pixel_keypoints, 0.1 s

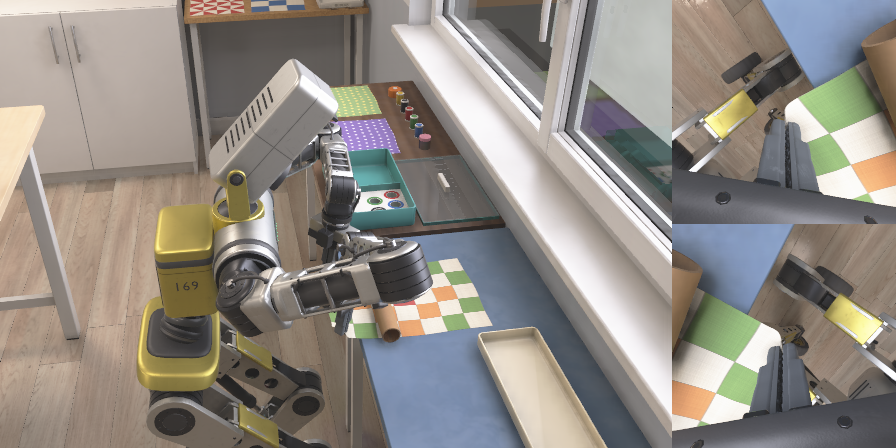R 12 218 1523, -16 83 54, -60 35 -72, 2. L -19 103 1701, -15 85 50, 79 40 -46, 2. Base. Camera 1045, -1 -84 -55

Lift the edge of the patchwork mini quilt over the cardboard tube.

R519577500507642496502646498 L503492497494558498488553495 B500500500
